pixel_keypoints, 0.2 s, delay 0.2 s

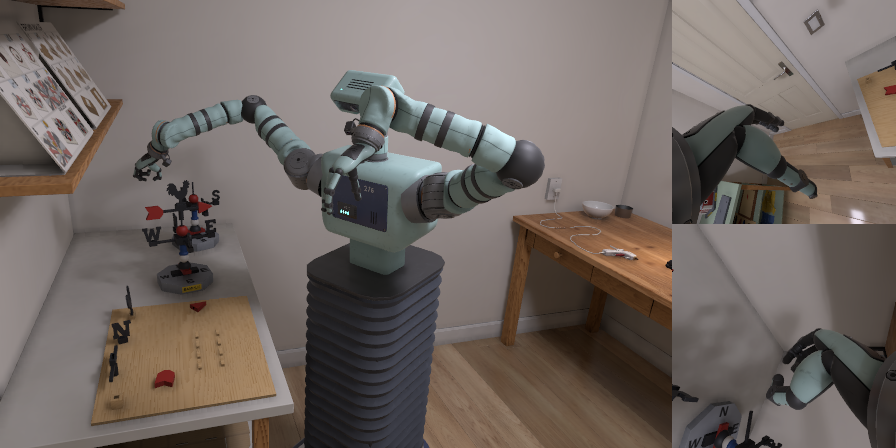R -616 -143 1730, 2 69 73, -100 6 -2, 10, tips 14 23 90, 15 56 91, 6 36 62. L 13 -43 1013, -4 94 35, 63 -25 74, 81, tips 13 10 103, 18 -89 104, 3 -90 105. Base. Camera 807, 4 -94 -34

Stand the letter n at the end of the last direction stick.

R302400462317444465304447459t500500500i500500500m500500500 L508374500521457500489474500 B500500500
